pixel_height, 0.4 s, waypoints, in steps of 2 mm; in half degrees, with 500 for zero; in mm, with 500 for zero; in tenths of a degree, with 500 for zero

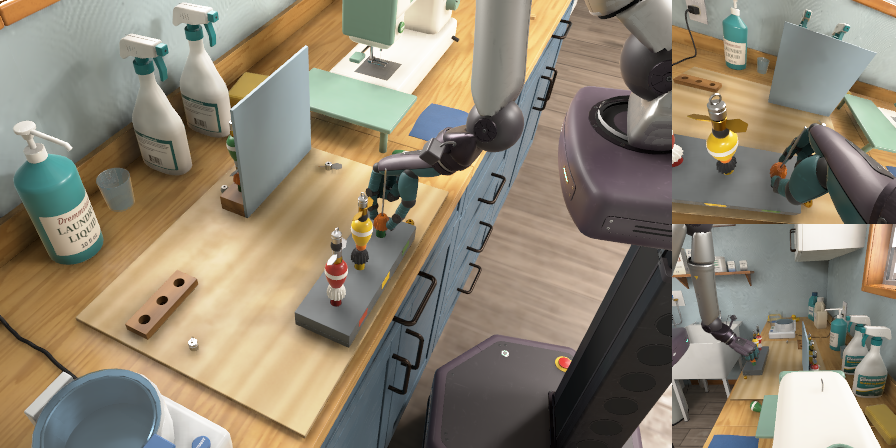R 79 651 684, -23 94 -25, -74 0 67, 10, tips 15 29 125, 15 63 126, 6 44 66, -10 41 59, -21 40 53. Base. Camera 1608, 0 70 72, 100 0 0

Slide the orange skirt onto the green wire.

R383212482500500500504t500496500i500503501m500500500r500499500l500500500 B500500500
